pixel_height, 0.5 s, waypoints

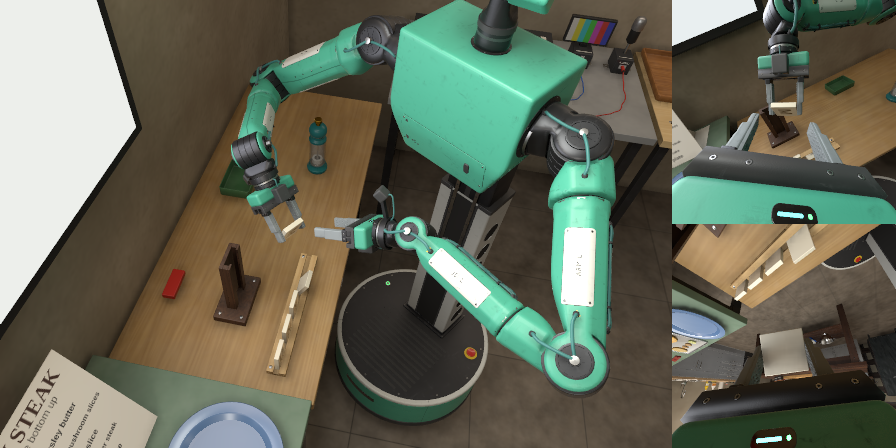R -65 981 800, 44 76 -49, 66 10 75, 57. L 28 914 758, -83 39 40, 55 42 72, 72. Base. Camera 1281, 3 77 64, 100 -5 0

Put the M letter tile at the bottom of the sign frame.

R290229302527512471487 L325226352488495511500 B500500500
